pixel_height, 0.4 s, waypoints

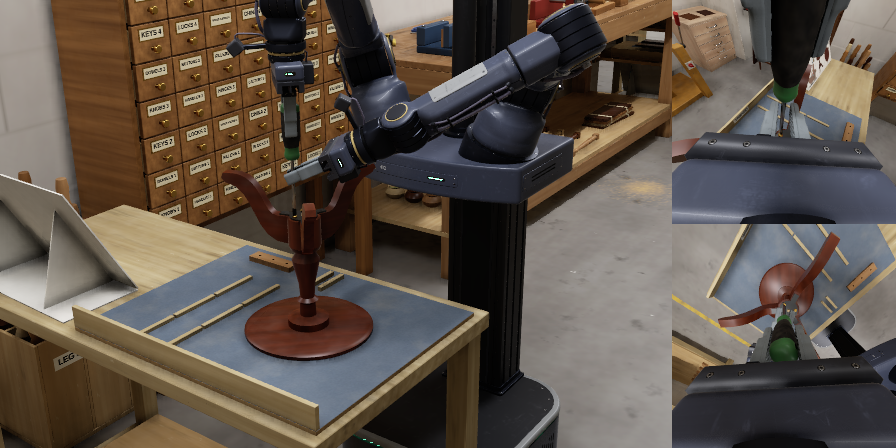R -95 428 1546, 0 100 0, -15 0 99, 31. L -92 519 1548, -89 42 16, 18 0 98, 16. Base. Camera 848, -1 37 93, 100 3 0

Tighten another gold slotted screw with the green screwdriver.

R289128417499542500470 L308168342500500500500 B500500500
